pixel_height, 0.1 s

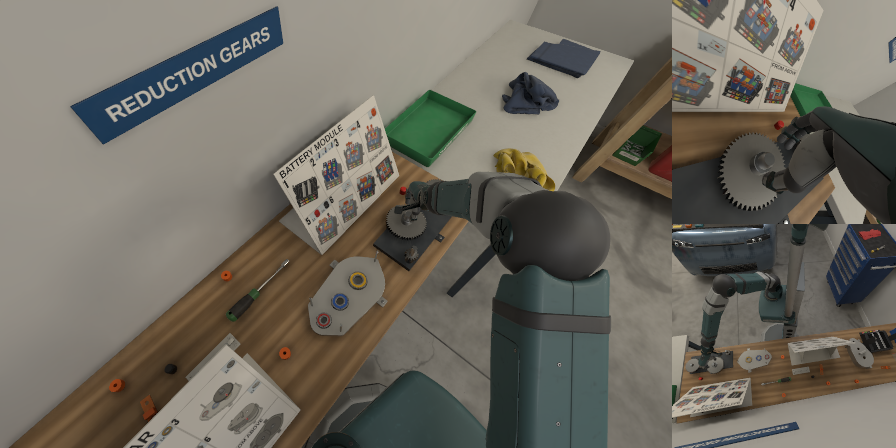R 224 739 513, 0 100 0, 6 0 100, 48, tips 15 15 124, 24 78 125, 7 78 125. Base. Head 53 58. Camera 842, 0 85 53, 100 0 0

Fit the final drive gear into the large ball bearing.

R408213071500500500499t500500500i500500500m500500500 B500500500
